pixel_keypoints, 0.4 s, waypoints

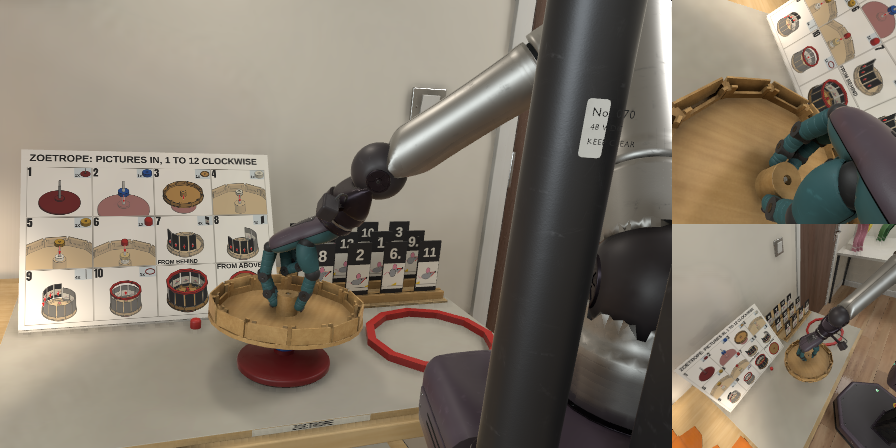R -73 110 884, -10 96 25, -92 -19 35, 22, tips 15 26 124, 23 62 125, 6 64 125, -10 43 56, -22 42 51. Base. Camera 460, 8 -96 -26

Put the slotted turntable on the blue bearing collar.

R456513506458632510441625504t502527491i498488496m500485493r500500500l500500500 B500500500
